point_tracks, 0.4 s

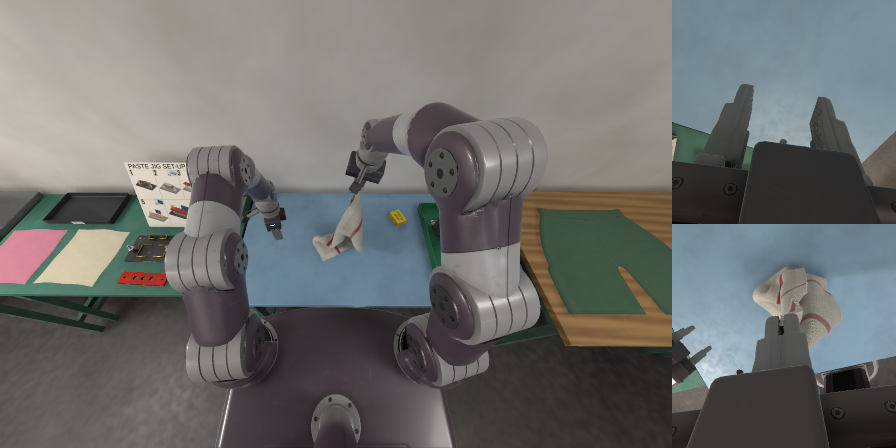R 68 -120 688, -11 31 94, 96 27 3, 3. L -224 26 867, 0 56 83, 24 80 -55, 50. Base. Head 0 56. Camera 876, 0 -56 -83
0: (366.7, 161.6, 0.574)
1: (353.4, 182.8, 0.687)
2: (360.5, 184.8, 0.688)
10: (269.6, 210.8, 0.768)
11: (277.9, 237.2, 0.848)
12: (276.2, 222.5, 0.886)
base: (0.000, 0.000, 0.000)
head: (0.001, 0.971)

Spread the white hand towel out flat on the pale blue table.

0: (387.4, 175.0, 0.634)
1: (374.9, 197.2, 0.743)
2: (380.9, 197.9, 0.743)
10: (290.1, 208.3, 0.790)
11: (295.2, 234.5, 0.869)
12: (295.2, 219.9, 0.908)
head: (0.002, 0.972)
